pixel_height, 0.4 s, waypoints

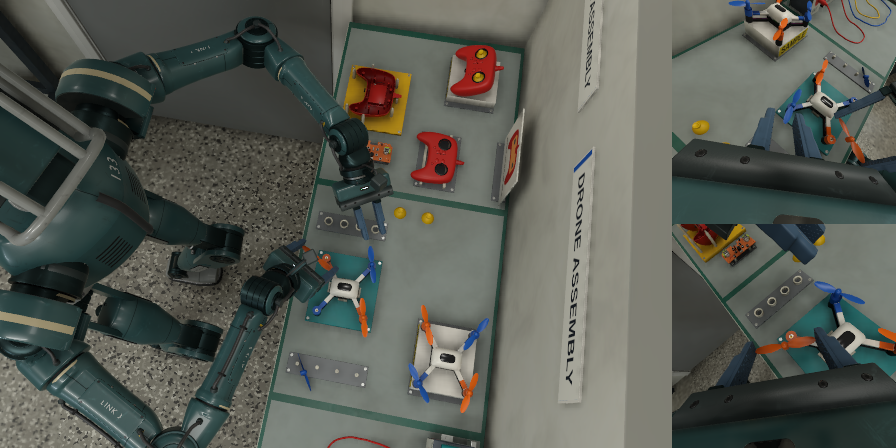R -52 1184 314, 44 72 53, 75 2 -66, 81. L 67 1150 363, 25 67 -70, -94 -1 -34, 26. Base. Camera 1253, -1 95 31, 100 1 0

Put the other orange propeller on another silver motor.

R325255060498500501496 L372229104500500500500 B500500500
